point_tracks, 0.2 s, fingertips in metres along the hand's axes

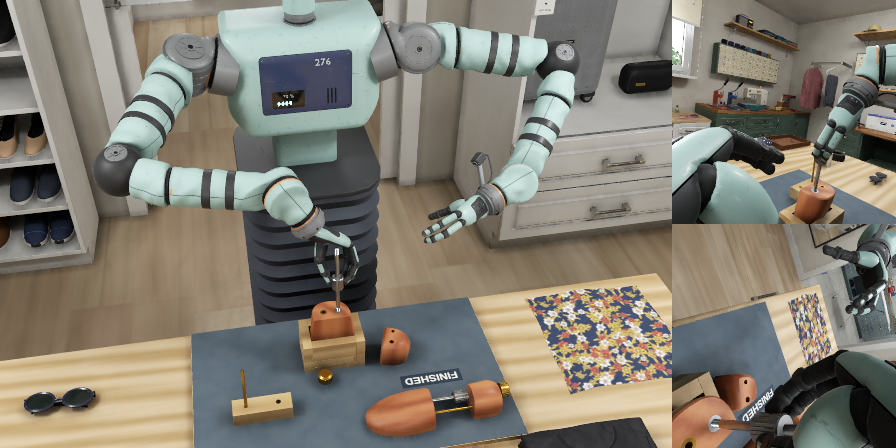R 0 101 1383, 3 96 27, 95 -12 30, 14, tips 13 27 103, 20 53 105, 6 55 105. L 186 3 1466, -87 35 35, 22 -37 90, 81, tips 13 10 103, 18 -89 104, 3 -89 105. Base. Camera 1153, -1 -78 -62
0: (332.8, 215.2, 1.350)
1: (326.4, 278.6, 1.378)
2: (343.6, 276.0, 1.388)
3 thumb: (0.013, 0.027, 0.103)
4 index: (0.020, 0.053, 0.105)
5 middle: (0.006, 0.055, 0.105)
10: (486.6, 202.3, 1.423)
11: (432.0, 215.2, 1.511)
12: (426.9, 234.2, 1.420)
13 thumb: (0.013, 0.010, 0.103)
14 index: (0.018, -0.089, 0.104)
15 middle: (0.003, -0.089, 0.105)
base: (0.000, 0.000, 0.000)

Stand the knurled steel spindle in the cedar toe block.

0: (332.7, 216.5, 1.352)
1: (329.8, 279.3, 1.382)
2: (340.0, 277.8, 1.388)
3 thumb: (0.015, 0.046, 0.096)
4 index: (0.018, 0.043, 0.101)
5 middle: (0.005, 0.043, 0.100)
10: (486.6, 202.2, 1.424)
11: (432.0, 215.1, 1.511)
12: (426.8, 234.2, 1.420)
